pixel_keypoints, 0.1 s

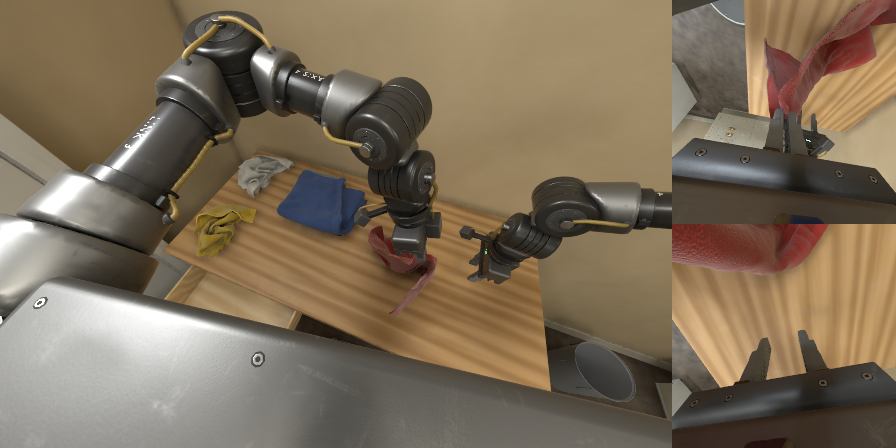R 381 127 617, 2 50 86, 37 -81 46, 39. L 175 61 463, 39 63 67, 37 -77 52, 4. Base. Head 12 56. Camera 1535, 0 -56 -83

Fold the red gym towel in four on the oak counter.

R662542500 L573484500584536495583546502 B500500500 E500499
